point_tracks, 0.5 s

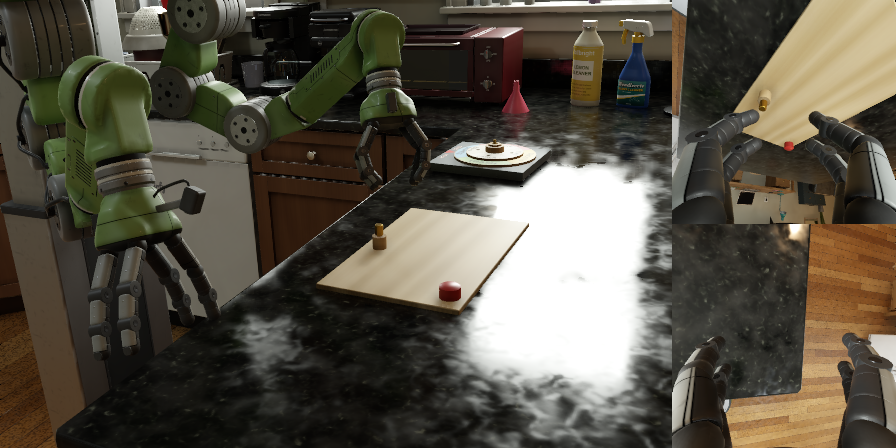R -188 110 782, 23 97 2, -38 11 -92, 126, tips 18 -74 147, 18 74 147, -18 74 147, -18 -74 147. L 101 -78 1230, 12 99 -10, 99 -10 13, 54, tips 18 35 147, 18 -36 147, -18 -34 147, -18 35 147. Base. Camera 483, -5 -94 -35
0: (133.8, 216.7, 0.780)
1: (197.9, 310.8, 0.849)
2: (115.2, 343.0, 0.715)
3: (0.018, -0.074, 0.147)
4: (0.018, 0.074, 0.147)
5: (-0.018, 0.074, 0.147)
6: (-0.018, -0.074, 0.147)
10: (385.9, 107.7, 1.243)
11: (416.1, 174.7, 1.235)
12: (373.0, 178.9, 1.226)
13: (0.018, 0.035, 0.147)
14: (0.018, -0.036, 0.147)
15: (-0.018, -0.034, 0.147)
16: (-0.018, 0.035, 0.147)
base: (0.000, 0.000, 0.000)

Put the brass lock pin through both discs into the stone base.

0: (133.6, 217.0, 0.780)
1: (197.8, 311.1, 0.849)
2: (115.1, 343.4, 0.715)
10: (369.3, 124.1, 1.203)
11: (399.4, 193.5, 1.191)
12: (354.4, 197.3, 1.185)
14: (0.018, -0.035, 0.146)
15: (-0.018, -0.035, 0.147)
